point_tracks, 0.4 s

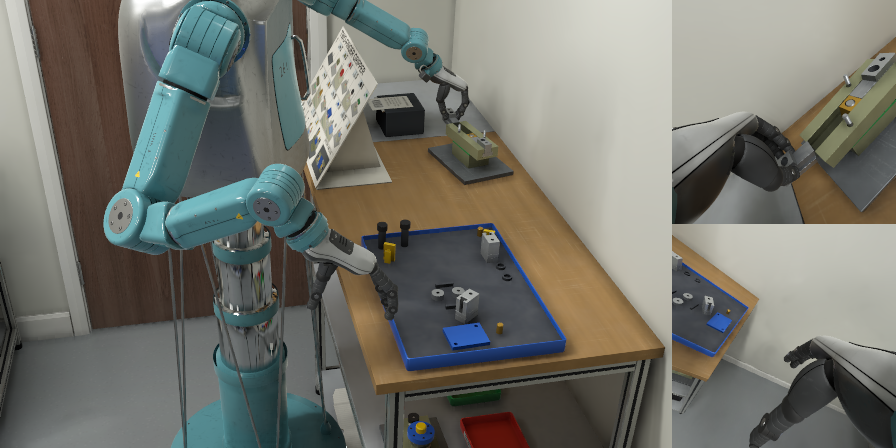R 22 123 1326, 1 85 52, 99 5 -11, 96, tips 15 -12 123, 21 106 124, 4 106 125. L 304 -289 2300, 0 85 52, -97 13 -21, 14, tips 15 -33 124, 24 -61 125, 6 -62 126. Base. Camera 1888, -1 -85 -52
0: (349.7, 237.5, 1.264)
1: (312.0, 301.7, 1.333)
2: (387.8, 306.6, 1.320)
3: (0.015, -0.012, 0.123)
4: (0.021, 0.106, 0.124)
5: (0.004, 0.106, 0.125)
10: (453.3, 70.6, 2.237)
11: (444.2, 114.2, 2.296)
12: (456.2, 112.8, 2.303)
13: (0.015, -0.033, 0.124)
14: (0.024, -0.061, 0.125)
15: (0.006, -0.062, 0.126)
base: (0.000, 0.000, 0.000)

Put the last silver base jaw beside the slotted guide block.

0: (349.6, 237.6, 1.264)
1: (311.9, 301.8, 1.332)
2: (387.7, 306.7, 1.320)
10: (452.9, 71.1, 2.231)
11: (446.3, 114.6, 2.291)
12: (453.3, 113.5, 2.296)
13: (0.017, -0.047, 0.120)
14: (0.023, -0.054, 0.123)
15: (0.006, -0.055, 0.123)
